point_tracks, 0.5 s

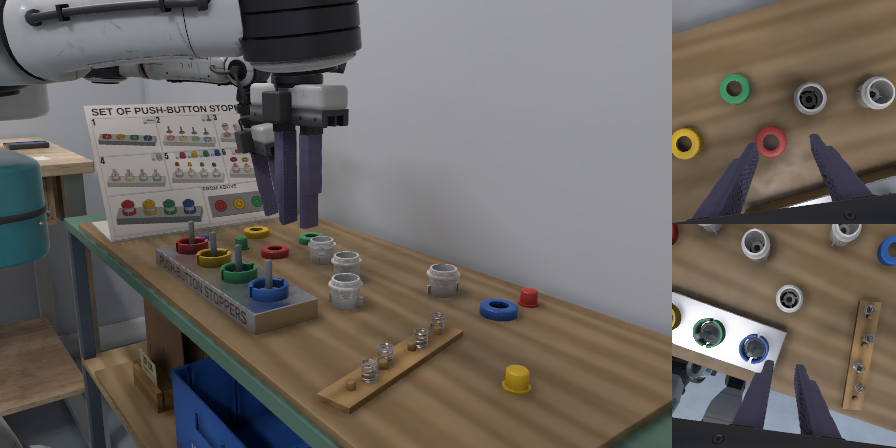R -49 -11 769, -1 97 25, 74 18 -65, 27. L -104 -21 1076, 16 93 32, 47 22 -86, 67. Base. Camera 344, 0 -97 -25
0: (296.6, 120.9, 0.739)
1: (285.1, 211.5, 0.785)
2: (310.5, 217.6, 0.754)
10: (264.1, 146.9, 1.037)
11: (287.1, 216.4, 1.038)
12: (268.6, 206.7, 1.113)
base: (0.000, 0.000, 0.000)

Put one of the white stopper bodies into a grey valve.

0: (298.8, 121.7, 0.736)
1: (287.2, 212.7, 0.782)
2: (312.8, 218.8, 0.751)
10: (303.4, 157.4, 1.025)
11: (329.1, 226.8, 1.026)
12: (309.9, 216.1, 1.103)
